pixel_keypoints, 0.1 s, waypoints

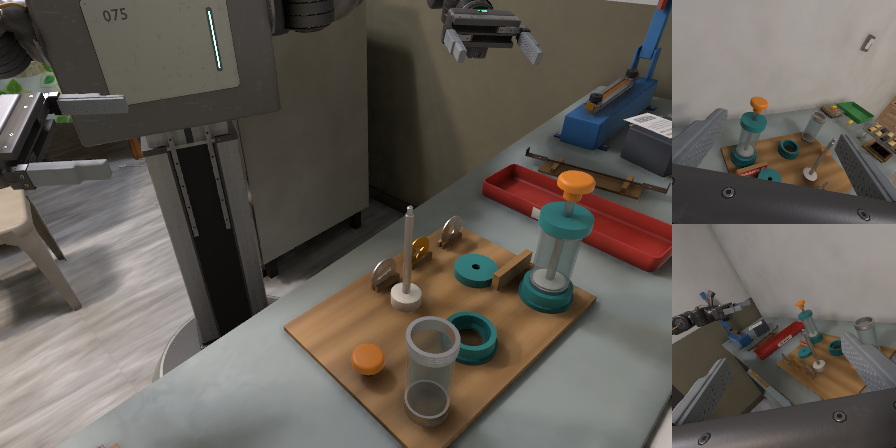R -256 -100 536, 99 -7 13, 14 73 -67, 110. L 250 -261 737, 8 71 -70, -99 1 -10, 110. Camera 544, -5 -81 -58

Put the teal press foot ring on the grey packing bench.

R157373500 L645229450614292467698305459
